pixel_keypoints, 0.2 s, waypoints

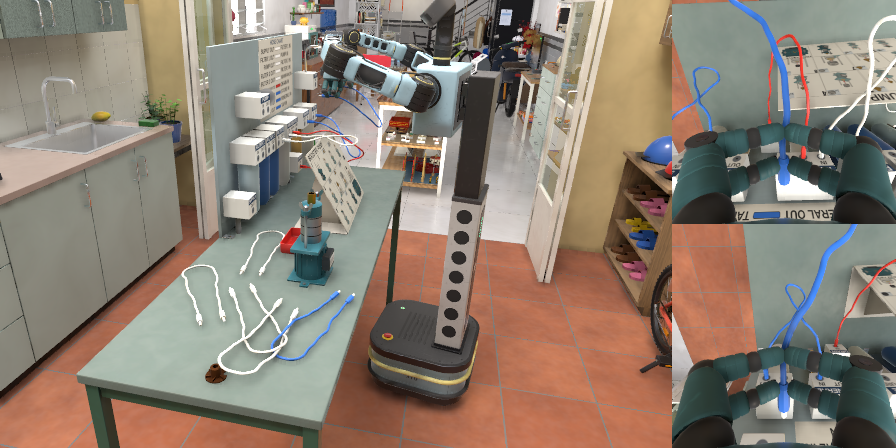R 45 -582 2210, -7 91 41, -21 38 -90, 0, tips 19 -6 108, 19 7 108, -19 10 107, -19 -11 107. L -14 -480 1972, -3 92 39, -26 37 -89, 0, tips 18 7 107, 19 -7 107, -19 -11 107, -19 11 107. Base. Camera 722, 3 -92 -40

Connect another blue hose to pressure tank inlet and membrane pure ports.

R512262501509304501508305501t500511490i500483483m500482484r500518484 L497271502496319502497318502t500489491i500517484m500518484r500483485 B500500500
